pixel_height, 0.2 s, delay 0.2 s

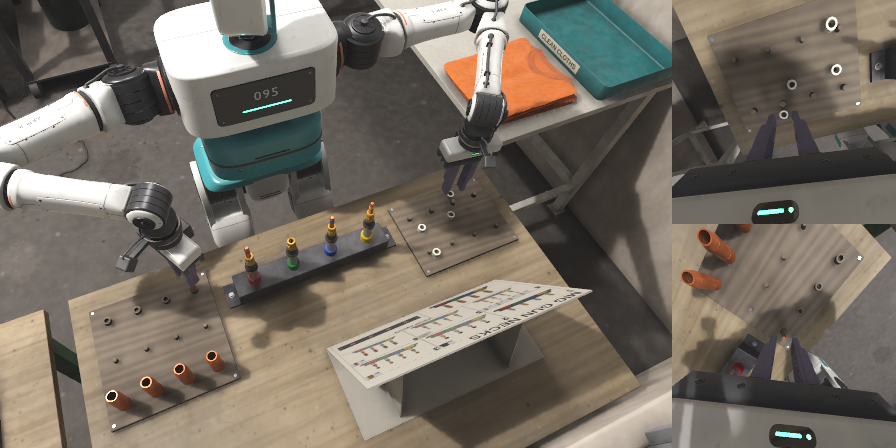R -280 910 425, 0 100 0, -78 0 62, 27. L 320 945 689, 0 100 0, -96 0 -29, 30. Base. Camera 991, 3 85 52, 100 -3 0

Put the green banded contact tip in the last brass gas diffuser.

R186274077 L453185045 B500500500
